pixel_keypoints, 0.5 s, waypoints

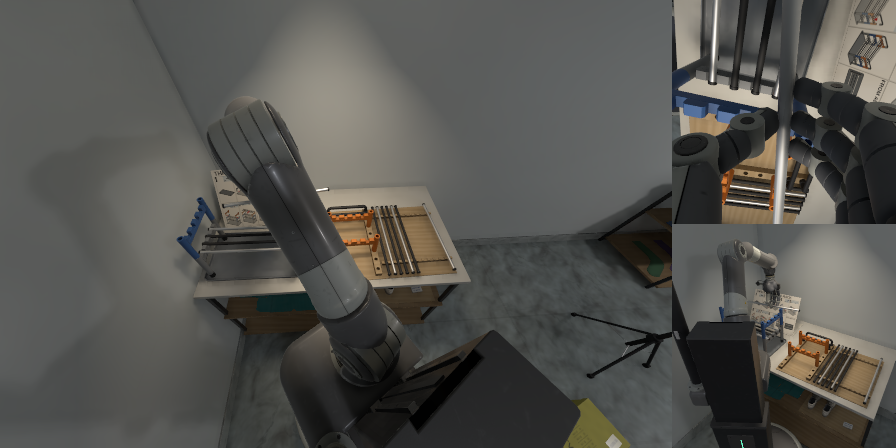R -220 -112 869, 0 63 78, -24 -75 61, 8, tips 0 -16 175, 30 15 178, 0 15 178, -30 15 178. Base. Head -35 50. Camera 919, 0 -64 -77

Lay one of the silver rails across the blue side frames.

R397421496407461500408457492t500513494i500493497m500494497r500494498 B500500500
